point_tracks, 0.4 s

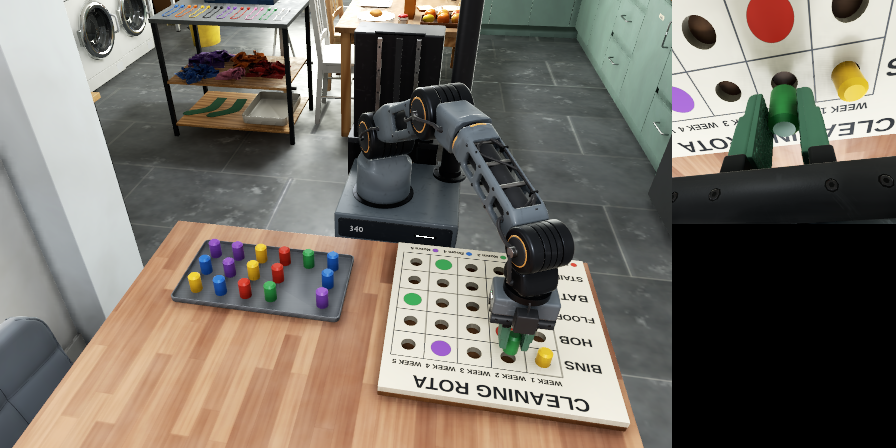R 291 184 858, 1 81 59, 98 10 -15, 23. Base. Camera 1665, -1 -81 -59
0: (527.8, 281.1, 0.787)
1: (499.1, 333.7, 0.861)
2: (526.2, 337.1, 0.855)
base: (0.000, 0.000, 0.000)

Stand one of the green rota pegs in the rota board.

0: (526.7, 285.0, 0.793)
1: (505.5, 338.1, 0.865)
2: (518.1, 339.7, 0.862)
